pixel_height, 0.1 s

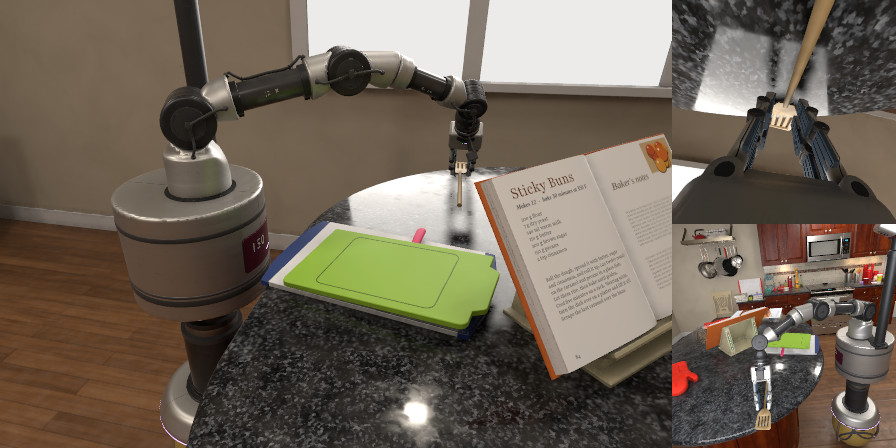R 359 471 1287, 13 85 52, -97 0 24, 32. Camera 503, -1 45 89, 100 1 0

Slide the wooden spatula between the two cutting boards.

R460166028
